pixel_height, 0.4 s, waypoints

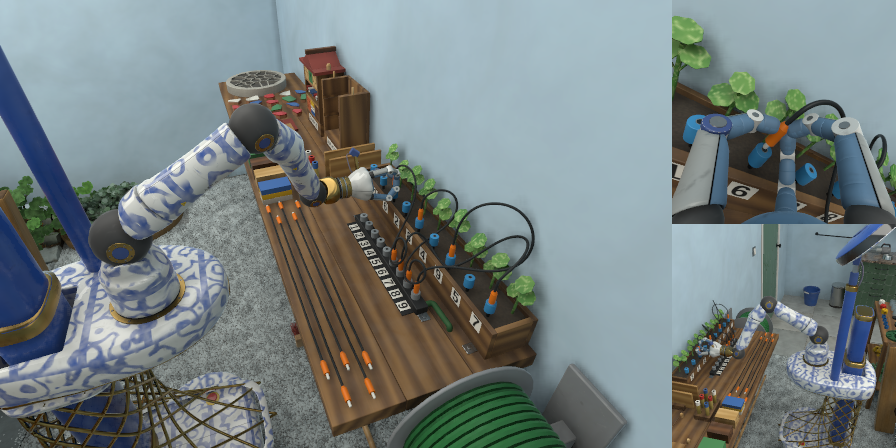R 156 594 985, 95 2 31, 31 -7 -95, 6, tips 0 -14 132, 6 8 131, -5 8 131. Base. Camera 750, -2 61 79, 100 3 0

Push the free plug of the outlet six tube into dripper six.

R398179148499500500501t500519486i481485480m517485481 B500500500
